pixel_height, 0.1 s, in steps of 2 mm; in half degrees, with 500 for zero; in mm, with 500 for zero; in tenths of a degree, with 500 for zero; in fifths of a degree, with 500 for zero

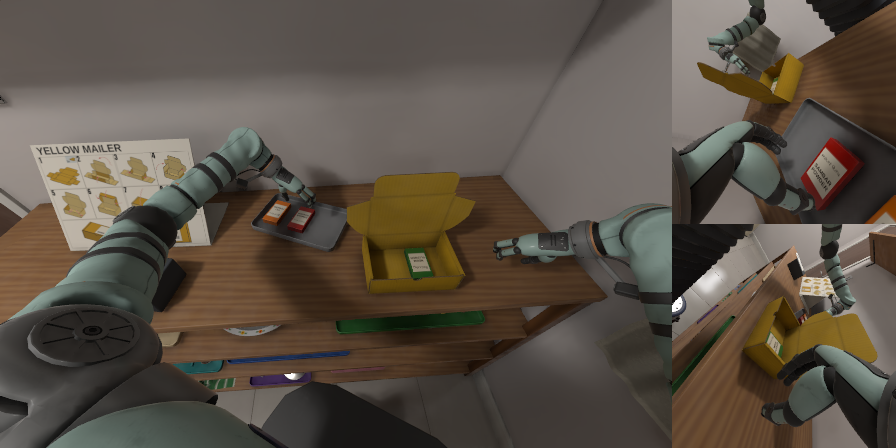R 368 441 303, 8 94 34, -95 -2 30, 35, tips 13 16 104, 17 63 106, 3 63 105. L -126 469 536, 9 97 22, -93 0 37, 65, tips 13 0 105, 18 -78 105, 3 -78 105. Base. Head 24 43. Camera 1421, -2 73 68, 100 3 0

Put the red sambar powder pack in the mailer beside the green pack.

R512257490t500500500i500500500m500500500 L298203470500500500499t500500500i500500500m500500500 B500500500
